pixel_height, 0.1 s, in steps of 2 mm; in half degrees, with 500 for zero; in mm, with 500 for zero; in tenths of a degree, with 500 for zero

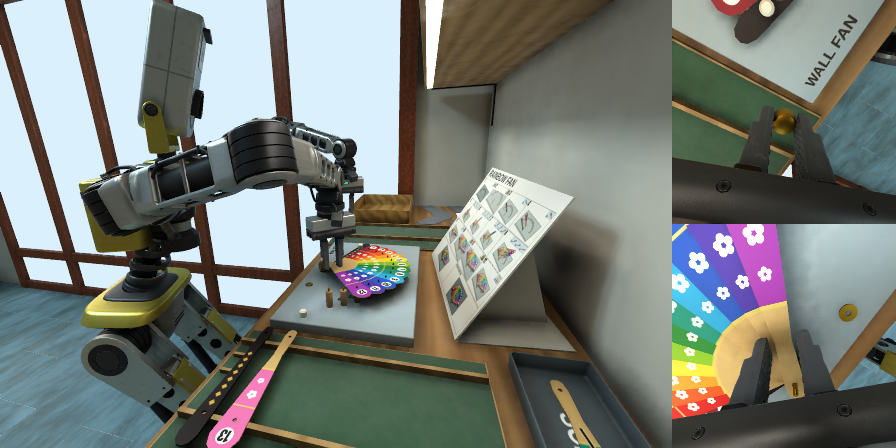R -21 302 712, 0 100 0, -91 0 -41, 24. L 24 248 980, 0 100 0, -100 0 -1, 20. Base. Camera 1186, -1 27 96, 100 4 0

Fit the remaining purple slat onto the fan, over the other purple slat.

R331260445500500500506 L346214469500500500481 B500500500
